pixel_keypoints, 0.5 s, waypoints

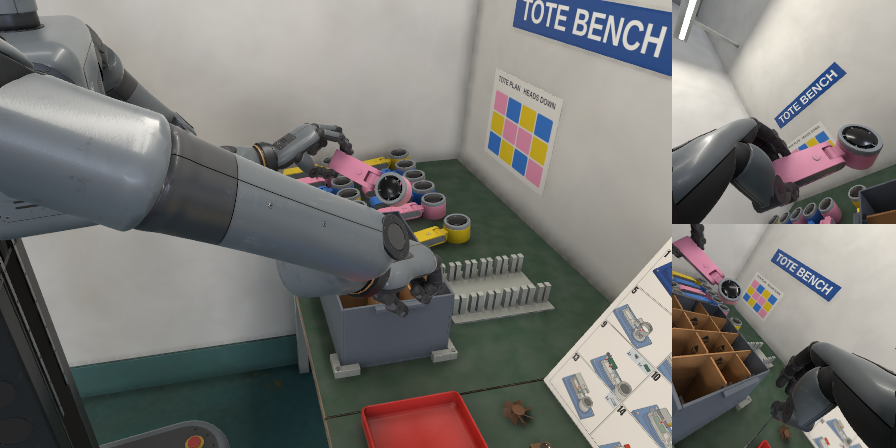R 103 104 697, 28 70 66, 73 -60 33, 18, tips 17 29 123, 25 64 124, 6 64 124, -13 41 66. L 4 -123 984, 71 30 63, -47 88 11, 34, tips 16 -22 123, 26 -72 125, 6 -72 124, -14 -42 56. Base. Camera 1403, -1 -87 -50

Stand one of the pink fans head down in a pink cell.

R556522500565622501581598499t500500500i500500500m500500500r500500499 L473362446524394449535379423t504467489i499517495m500517494r500500500 B500500500
